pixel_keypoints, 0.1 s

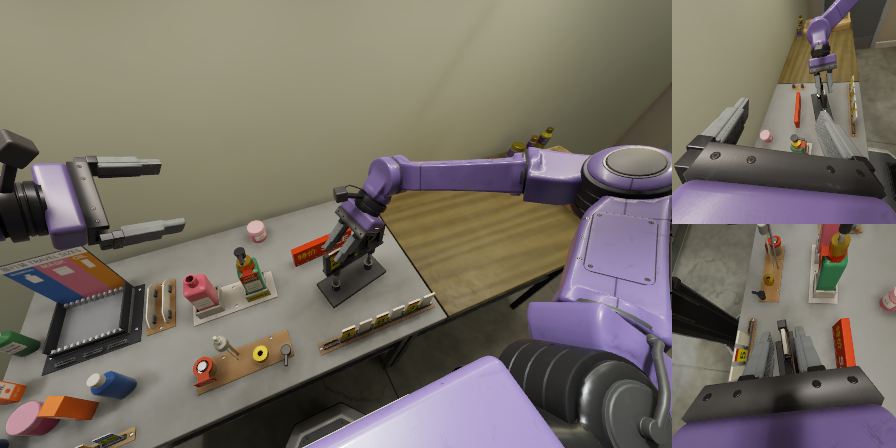R -1 62 613, -54 78 32, -58 -62 52, 32. L -260 -42 396, 66 -19 73, 47 86 -19, 94. Base. Camera 1556, 0 -64 -76

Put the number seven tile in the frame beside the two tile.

R530470475 L211474501340506500314410501 B500500500
